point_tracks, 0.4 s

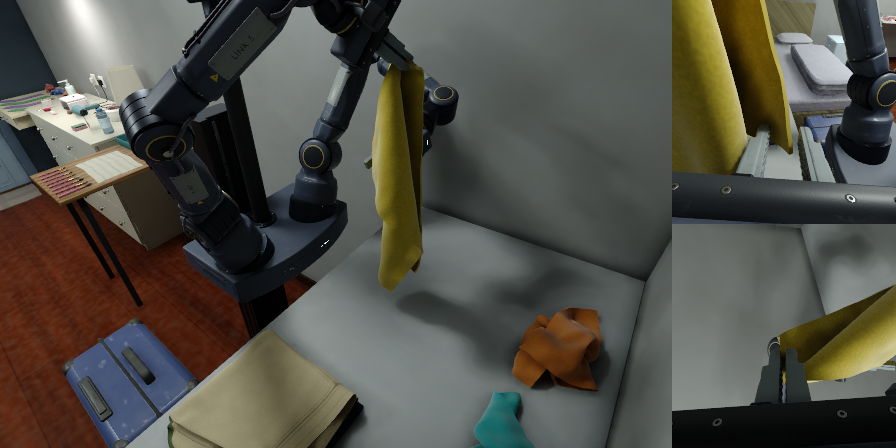R 113 -277 612, 73 23 65, -47 85 23, 3. L 86 -129 793, -72 66 -23, -61 -43 67, 28. Base. Camera 1600, -8 -81 -58
0: (352.3, 16.8, 0.535)
1: (405.5, 52.5, 0.610)
2: (398.4, 65.6, 0.615)
10: (411.2, 131.3, 0.821)
11: (367.2, 160.8, 0.809)
12: (382.0, 167.7, 0.777)
base: (0.000, 0.000, 0.000)

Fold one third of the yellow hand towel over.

0: (352.3, 16.6, 0.535)
1: (405.8, 51.8, 0.610)
2: (398.1, 66.0, 0.615)
